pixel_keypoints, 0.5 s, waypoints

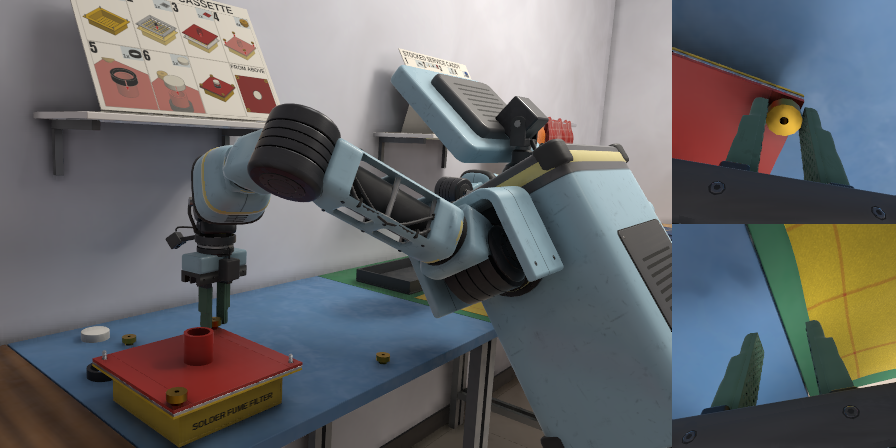R 281 126 1384, -3 99 15, 73 -8 67, 35. L -215 168 978, -5 99 14, 56 -9 82, 27. Base. Camera 410, 4 -99 -15

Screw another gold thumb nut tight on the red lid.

R613503500604576500617571500 L379540499389637492367642507 B500500500
